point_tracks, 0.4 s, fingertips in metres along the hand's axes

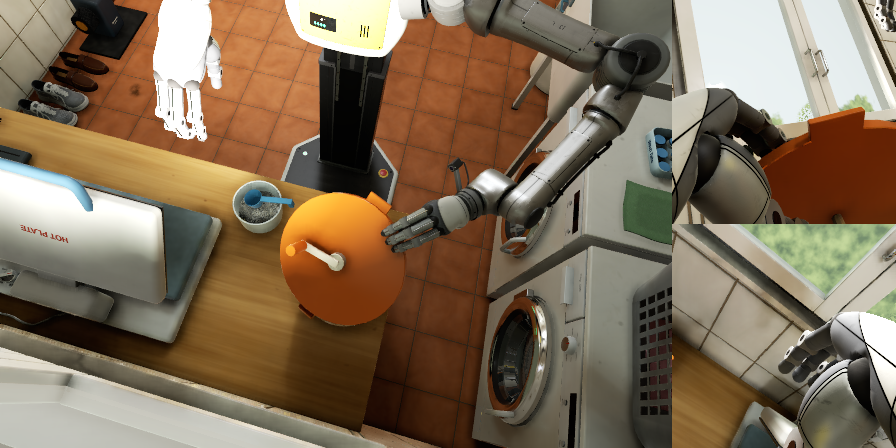R -197 -181 641, -4 40 91, -25 88 -40, 83, tips 11 2 134, 25 100 136, 6 101 135, -11 101 131. L 114 17 826, -85 43 31, 29 -10 95, 56, tips 13 -16 134, 25 -88 136, 7 -87 135, -12 -89 131. Camera 1117, 3 -38 -92
0: (184.0, 42.4, 0.531)
1: (218.9, 79.9, 0.661)
2: (193.8, 131.4, 0.620)
3 thumb: (0.011, 0.002, 0.134)
4 index: (0.025, 0.100, 0.136)
5 middle: (0.006, 0.101, 0.135)
6 ring: (-0.011, 0.101, 0.131)
10: (449.5, 204.7, 0.789)
11: (395.9, 229.4, 0.862)
12: (389.7, 234.2, 0.790)
13 thumb: (0.013, -0.016, 0.134)
14 index: (0.025, -0.088, 0.136)
15 middle: (0.007, -0.087, 0.135)
16 ring: (-0.012, -0.089, 0.131)

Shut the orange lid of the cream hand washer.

0: (252.7, 90.1, 0.588)
1: (268.9, 125.3, 0.711)
2: (256.1, 159.7, 0.680)
3 thumb: (0.013, 0.018, 0.134)
4 index: (0.025, 0.083, 0.135)
5 middle: (0.006, 0.083, 0.135)
6 ring: (-0.011, 0.083, 0.131)
10: (452.2, 208.2, 0.884)
11: (403.2, 233.2, 0.948)
12: (398.0, 231.3, 0.876)
13 thumb: (0.012, -0.015, 0.134)
14 index: (0.025, -0.087, 0.136)
16 ring: (-0.012, -0.088, 0.131)
